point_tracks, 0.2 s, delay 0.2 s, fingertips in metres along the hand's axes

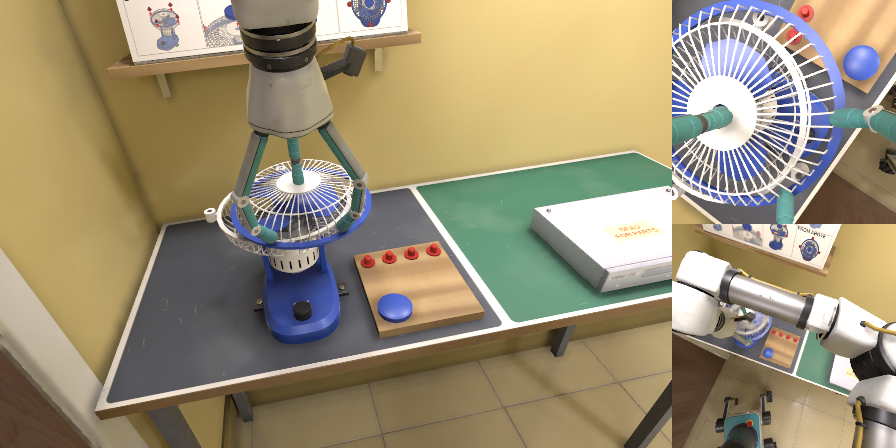R -40 -14 474, 3 63 78, 18 76 -62, 88, tips 0 -52 199, 42 25 199, -42 26 199. Base. Camera 454, -8 -82 -57
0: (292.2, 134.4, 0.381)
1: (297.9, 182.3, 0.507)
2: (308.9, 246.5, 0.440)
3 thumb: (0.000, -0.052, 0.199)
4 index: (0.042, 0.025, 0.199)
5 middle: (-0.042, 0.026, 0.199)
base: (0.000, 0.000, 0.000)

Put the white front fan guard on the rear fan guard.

0: (274.9, 122.7, 0.391)
1: (286.5, 179.7, 0.511)
2: (293.9, 229.8, 0.453)
3 thumb: (0.000, -0.032, 0.197)
4 index: (0.023, 0.008, 0.196)
5 middle: (-0.024, 0.009, 0.196)
